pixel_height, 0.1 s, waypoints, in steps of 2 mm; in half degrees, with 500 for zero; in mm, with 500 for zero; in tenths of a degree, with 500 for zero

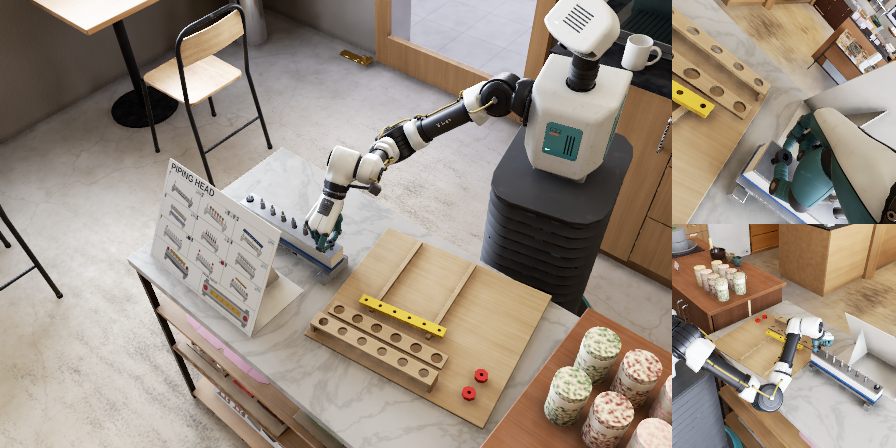R -89 1246 1107, -1 100 -1, -54 -1 -84, 8, tips 18 31 106, 18 62 107, 6 45 65, -10 42 57, -21 41 52. Base. Camera 2160, -4 73 69, 100 6 0

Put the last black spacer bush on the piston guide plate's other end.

R329246455499501499496t499501498i500496498m500499501r500500500l501499501 B500499500
